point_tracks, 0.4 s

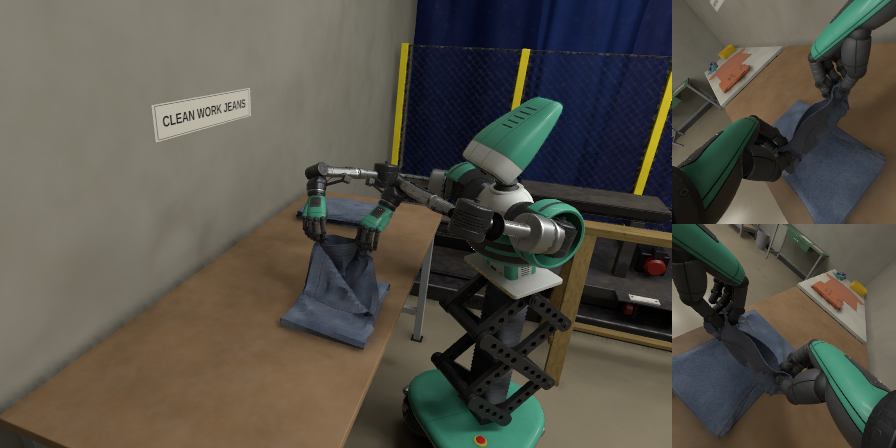R -44 44 1495, 9 92 38, -11 39 -92, 0, tips 20 49 121, 23 61 127, 4 54 124, -12 51 122, -28 52 109. L 94 68 1450, -13 88 45, 67 -26 70, 0, tips 19 -51 120, 22 -63 127, 4 -53 124, -12 -52 122, -27 -53 109. Base. Camera 1620, 4 -92 -39
0: (317.8, 202.2, 1.449)
1: (322.0, 235.2, 1.504)
2: (321.2, 237.7, 1.486)
3: (0.020, 0.049, 0.121)
4: (0.023, 0.061, 0.127)
5: (0.004, 0.054, 0.124)
6: (-0.012, 0.051, 0.122)
7: (-0.028, 0.052, 0.109)
10: (370.6, 210.5, 1.396)
11: (366.3, 243.3, 1.457)
12: (362.4, 245.1, 1.443)
13: (0.019, -0.051, 0.120)
14: (0.022, -0.063, 0.127)
15: (0.004, -0.053, 0.124)
16: (-0.012, -0.052, 0.122)
17: (-0.027, -0.053, 0.109)
base: (0.000, 0.000, 0.000)

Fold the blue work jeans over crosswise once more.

0: (315.6, 204.5, 1.428)
1: (319.7, 237.9, 1.482)
2: (318.8, 240.5, 1.464)
3: (0.018, 0.059, 0.117)
4: (0.020, 0.043, 0.121)
5: (0.004, 0.053, 0.122)
10: (369.1, 213.1, 1.374)
11: (364.8, 246.2, 1.435)
12: (360.8, 248.0, 1.421)
13: (0.017, -0.057, 0.117)
14: (0.020, -0.047, 0.122)
15: (0.005, -0.052, 0.123)
base: (-0.014, -0.021, 0.004)
